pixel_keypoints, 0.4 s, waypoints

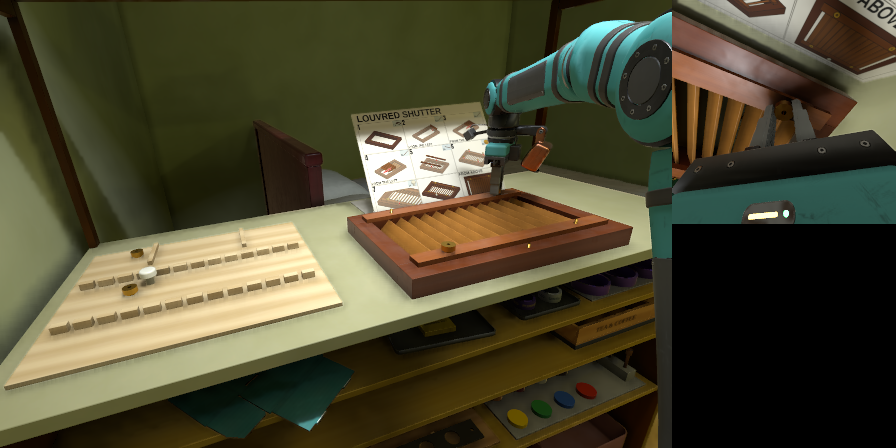R 417 -93 921, 7 92 37, 58 -34 74, 24. Base. Camera 346, -7 -93 -37

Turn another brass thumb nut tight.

R663376500653448509663444490 B500500500
